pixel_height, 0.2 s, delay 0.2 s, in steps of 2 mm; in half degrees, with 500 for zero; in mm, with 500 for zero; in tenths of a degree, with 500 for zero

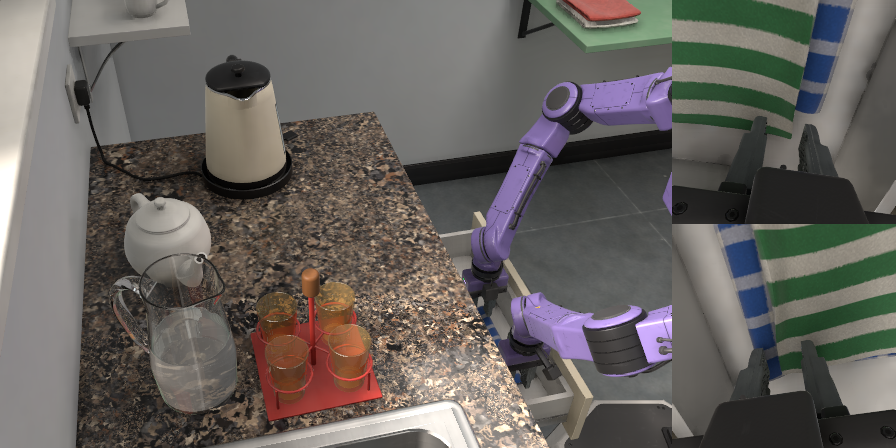R 332 1252 1177, 0 100 -1, -97 0 -22, 32. L 379 1251 968, 1 100 0, 97 -1 23, 32. Base. Camera 1764, 0 64 77, 100 0 0

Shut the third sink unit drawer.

R482288292 L520359293 B500500500
